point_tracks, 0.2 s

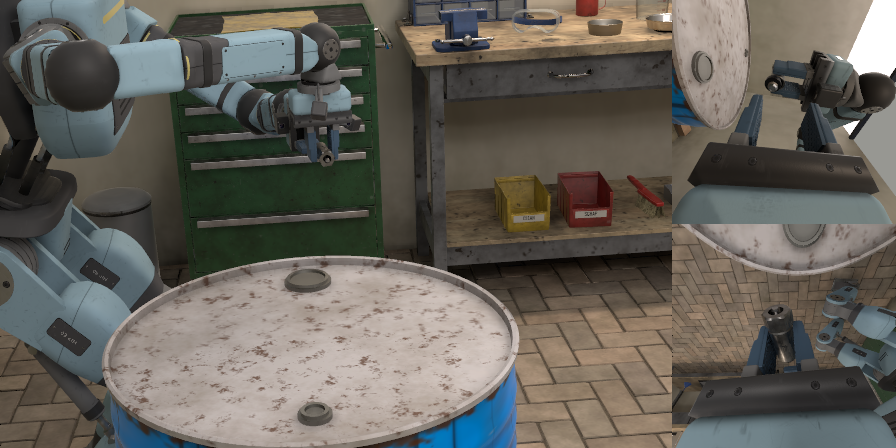R -22 -120 1750, 5 94 35, -98 12 -17, 24. L -45 -160 1837, 22 33 -92, -5 -94 -35, 50. Camera 1559, -6 -94 -35
0: (317.4, 78.7, 1.708)
1: (334.5, 148.8, 1.754)
2: (308.5, 151.6, 1.746)
10: (296.3, 114.3, 1.948)
11: (308.0, 110.9, 1.825)
12: (310.4, 149.8, 1.850)

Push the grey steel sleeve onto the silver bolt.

0: (324.7, 97.1, 1.677)
1: (334.9, 168.8, 1.720)
2: (322.6, 170.2, 1.717)
10: (293.5, 111.4, 1.970)
11: (304.8, 107.1, 1.847)
12: (307.2, 147.0, 1.872)
